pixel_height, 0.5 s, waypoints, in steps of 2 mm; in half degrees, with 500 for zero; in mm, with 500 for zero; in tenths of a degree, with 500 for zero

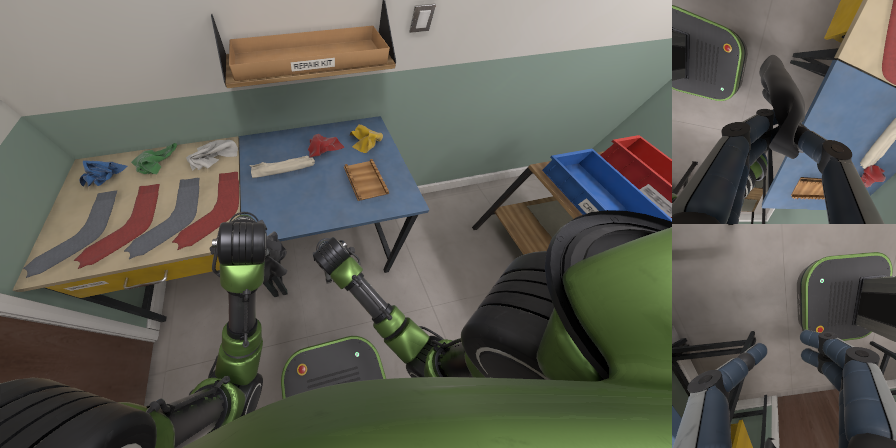R -23 805 306, 2 100 -9, 24 -9 -97, 36, tips 0 -27 145, 12 26 146, -12 26 147. L -203 590 286, -4 99 14, -46 -14 88, 0, tips 0 3 144, 12 -3 148, -12 -3 146. Base. Camera 1581, 0 85 53, 100 0 0

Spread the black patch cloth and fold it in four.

R328264414500500500501t500500500i500500500m500500500 L254239522t500476484i500524486m500520489 B500500500
